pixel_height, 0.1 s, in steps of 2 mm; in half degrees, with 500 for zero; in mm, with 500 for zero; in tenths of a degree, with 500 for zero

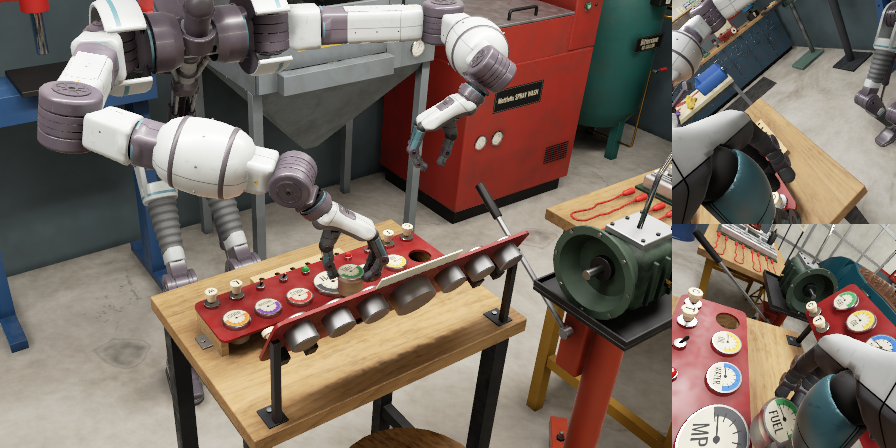R 53 863 1260, 1 100 -1, 100 -1 6, 50, tips 22 22 153, 34 93 155, 9 92 155. L 247 775 1603, -1 100 -1, 95 1 32, 30, tips 21 -32 153, 34 -83 155, 9 -83 154. Base. Camera 1806, 1 51 86, 100 -3 0

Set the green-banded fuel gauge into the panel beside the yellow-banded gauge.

R369256474500505499485t501517498i499492499m500491498 L430158516500500500499t500499501i500500500m500500500
